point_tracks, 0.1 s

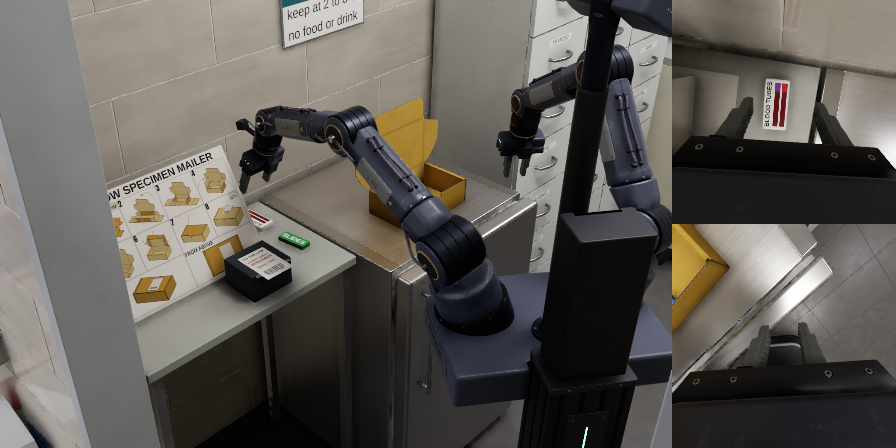R 471 -139 2042, 0 72 69, 99 -9 9, 34. L -216 -111 2066, -28 64 72, 67 -41 62, 74. Base. Camera 1122, -2 -85 -53
0: (521.3, 133.8, 1.959)
1: (503.8, 171.1, 2.039)
2: (523.6, 169.4, 2.044)
10: (263.3, 149.7, 1.980)
11: (266.6, 174.9, 2.095)
12: (240.8, 188.0, 2.037)
base: (0.000, 0.000, 0.000)

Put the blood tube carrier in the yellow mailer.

0: (521.3, 133.7, 1.959)
1: (503.8, 171.1, 2.039)
2: (523.6, 169.4, 2.044)
10: (262.4, 158.4, 1.987)
11: (265.8, 183.0, 2.103)
12: (240.0, 196.3, 2.045)
